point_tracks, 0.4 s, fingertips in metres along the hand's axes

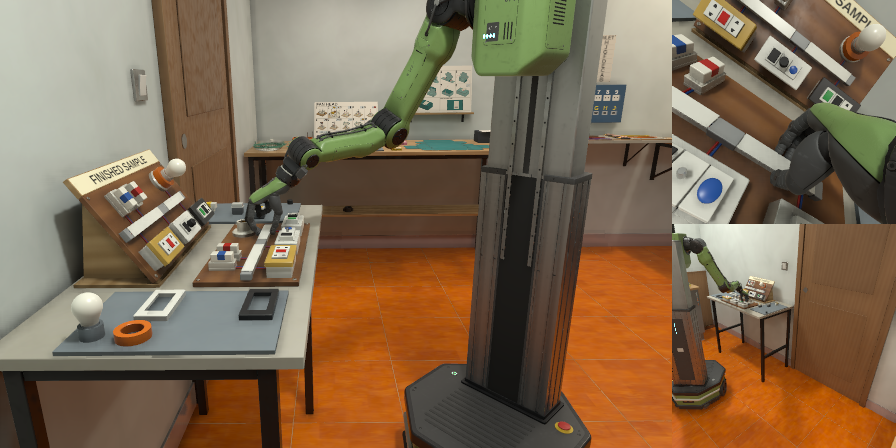R -183 15 1253, 0 96 27, -100 0 -1, 20, tips 15 29 124, 24 64 125, 7 64 125, -10 43 56. Base. Camera 1200, -1 -96 -28
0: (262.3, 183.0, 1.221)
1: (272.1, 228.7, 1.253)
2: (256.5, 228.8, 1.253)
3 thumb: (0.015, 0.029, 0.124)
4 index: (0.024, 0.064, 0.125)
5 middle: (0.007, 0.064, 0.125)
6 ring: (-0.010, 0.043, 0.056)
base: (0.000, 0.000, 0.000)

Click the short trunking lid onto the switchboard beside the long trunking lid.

0: (261.9, 163.8, 1.203)
1: (272.9, 210.6, 1.237)
2: (253.1, 210.2, 1.238)
3 thumb: (0.015, 0.023, 0.124)
4 index: (0.024, 0.069, 0.125)
5 middle: (0.008, 0.069, 0.124)
6 ring: (-0.010, 0.041, 0.060)
